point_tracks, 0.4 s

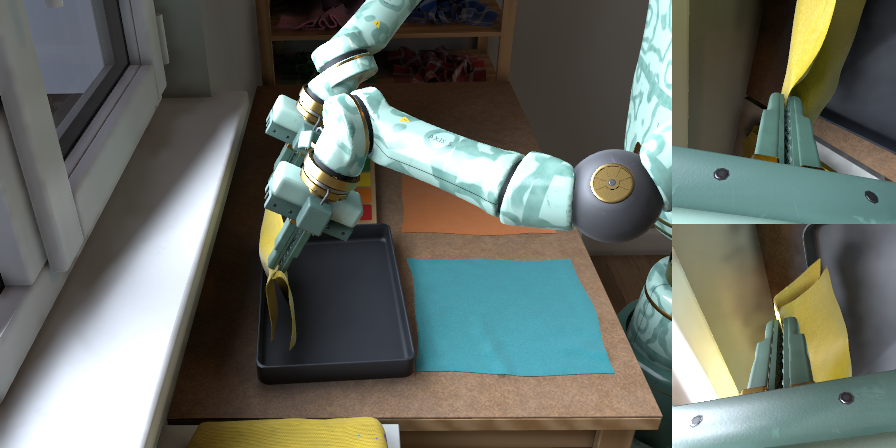R -86 -64 1120, -47 75 45, 88 37 30, 2. L -71 45 953, -46 76 45, 88 37 29, 3. Base. Camera 715, -3 -84 -54
0: (314.2, 114.7, 1.065)
1: (270.5, 177.6, 1.117)
2: (284.0, 183.4, 1.123)
10: (321.9, 184.5, 0.899)
11: (286.9, 261.8, 0.957)
12: (270.8, 255.6, 0.950)
base: (0.000, 0.000, 0.000)

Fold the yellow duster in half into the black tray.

0: (312.5, 117.7, 1.068)
1: (268.2, 179.9, 1.119)
2: (281.7, 185.9, 1.126)
10: (320.9, 188.5, 0.902)
11: (285.9, 265.1, 0.960)
12: (268.5, 258.2, 0.952)
